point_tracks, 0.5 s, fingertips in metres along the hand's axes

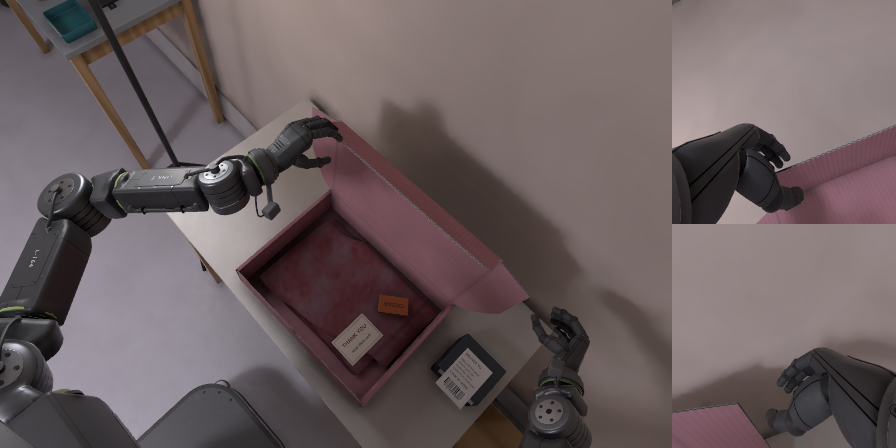R 379 167 811, -25 -58 78, 96 -21 16, 28, tips 13 19 104, 18 59 105, 3 60 105, -10 60 102, -23 62 92. L -9 -135 806, 73 -3 68, -39 80 46, 33, tips 12 -17 105, 17 -62 105, 3 -62 105, -11 -62 102, -23 -64 92. Base. Camera 1140, 6 -40 -92
0: (592.1, 371.5, 0.718)
1: (533.8, 319.1, 0.808)
2: (557.7, 312.6, 0.815)
3 thumb: (0.013, 0.019, 0.104)
4 index: (0.018, 0.059, 0.105)
5 middle: (0.003, 0.060, 0.105)
6 ring: (-0.010, 0.060, 0.102)
7 little: (-0.023, 0.062, 0.092)
10: (274.5, 141.4, 0.724)
11: (324.3, 160.2, 0.818)
12: (335.6, 134.4, 0.794)
13 thumb: (0.012, -0.017, 0.105)
14 index: (0.017, -0.062, 0.105)
15 middle: (0.003, -0.062, 0.105)
16 ring: (-0.011, -0.062, 0.102)
17 little: (-0.023, -0.064, 0.092)
base: (0.000, 0.000, 0.000)

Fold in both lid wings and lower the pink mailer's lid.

0: (591.7, 371.1, 0.719)
1: (533.6, 318.7, 0.808)
2: (557.3, 312.3, 0.815)
10: (233.2, 96.9, 0.806)
11: (289.7, 127.8, 0.872)
12: (296.9, 102.0, 0.861)
14 index: (0.017, -0.061, 0.105)
15 middle: (0.003, -0.060, 0.105)
16 ring: (-0.011, -0.061, 0.102)
